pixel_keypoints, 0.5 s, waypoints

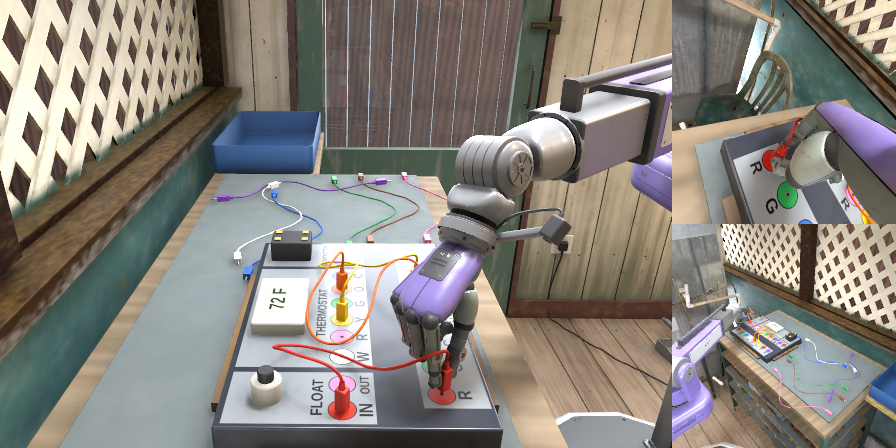R 119 159 597, 12 94 31, -79 27 -54, 0, tips 16 41 122, 16 65 123, 7 33 74, -8 29 68, -17 31 61. Base. Camera 467, 0 -92 -40

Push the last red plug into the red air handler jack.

R602574510614715514601731505t507540471i509456478m500499497r500500496l501500498 B500500500
